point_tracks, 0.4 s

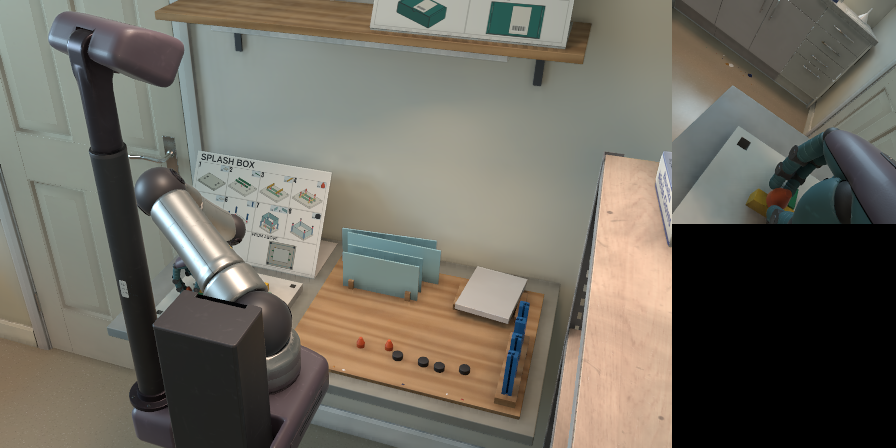R -380 173 1874, -6 86 50, -93 -22 28, 13, tips 14 33 124, 24 61 125, 6 62 125, -10 42 56, -22 42 51. Base. Camera 1202, -1 -85 -53
0: (186.3, 250.7, 1.814)
1: (194.1, 291.4, 1.869)
2: (182.9, 288.3, 1.879)
3: (0.014, 0.033, 0.124)
4: (0.024, 0.061, 0.125)
5: (0.006, 0.062, 0.125)
6: (-0.010, 0.042, 0.056)
7: (-0.022, 0.042, 0.051)
base: (0.000, 0.000, 0.000)

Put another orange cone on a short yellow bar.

0: (186.4, 252.3, 1.815)
1: (191.9, 292.3, 1.872)
2: (185.2, 290.4, 1.878)
3: (0.015, 0.042, 0.121)
4: (0.023, 0.056, 0.123)
5: (0.006, 0.057, 0.123)
6: (-0.010, 0.042, 0.057)
7: (-0.022, 0.042, 0.050)
